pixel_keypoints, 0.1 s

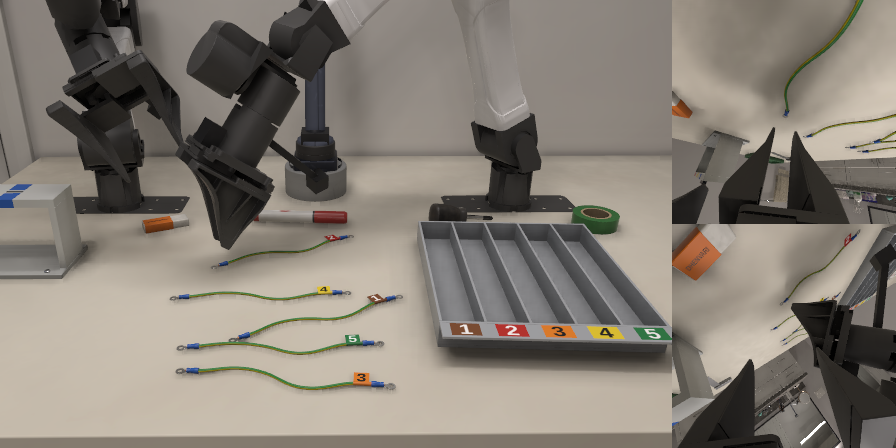R -227 -81 737, 46 84 -27, 88 -48 -1, 75. L -134 15 727, -51 86 6, 49 35 -80, 22. Camera 344, 0 -92 -40

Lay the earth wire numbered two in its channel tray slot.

L438400503393534502381515501
